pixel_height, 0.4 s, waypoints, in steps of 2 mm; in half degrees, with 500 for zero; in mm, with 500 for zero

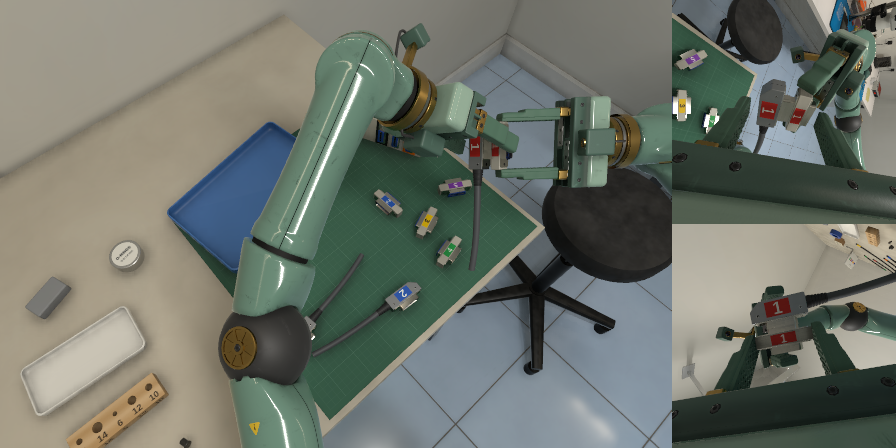R 208 478 360, -100 -5 -7, 2 59 -81, 59. L 174 476 362, 77 63 5, 58 -67 -47, 71. Camera 1526, -2 89 46, 100 2 0

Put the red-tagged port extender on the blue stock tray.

R506144524500500500490 L485142522500499500500
